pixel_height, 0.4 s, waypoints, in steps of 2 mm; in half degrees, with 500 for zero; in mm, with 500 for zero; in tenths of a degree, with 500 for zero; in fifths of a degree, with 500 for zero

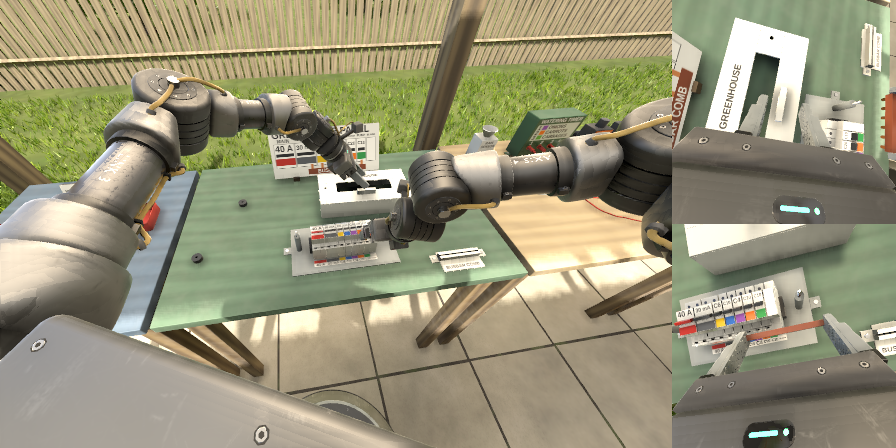R 124 489 393, -8 84 53, 99 0 15, 103. L 80 468 590, 64 77 7, 11 0 -99, 45. Base. Head 16 49. Camera 1454, 0 75 66, 100 0 0

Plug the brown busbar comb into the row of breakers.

R353232482500500500490 L362177493 B500500500 E499500
